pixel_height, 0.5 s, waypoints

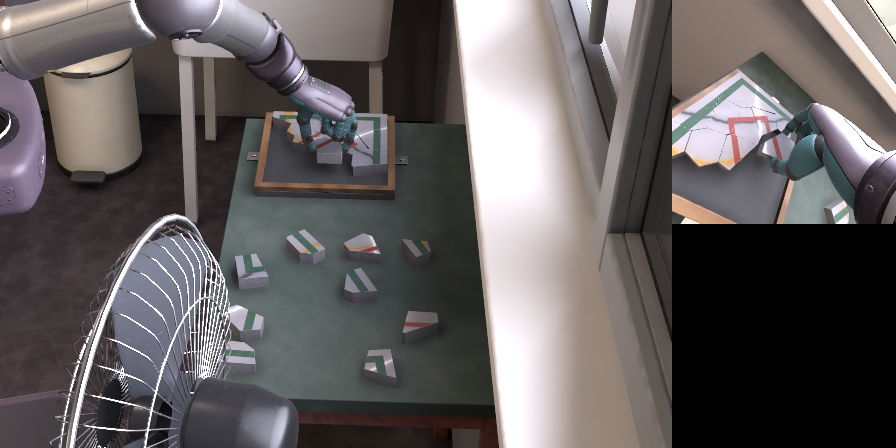R -2 994 1529, 2 100 0, 100 -2 4, 25, tips 14 19 124, 15 72 125, 7 45 62, -10 43 56, -22 42 51. Base. Camera 1052, 1 60 80, 100 -1 0

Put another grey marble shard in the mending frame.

R328153040500499499484t501518496i503484496m500499501r500500500l501499501 B499500500
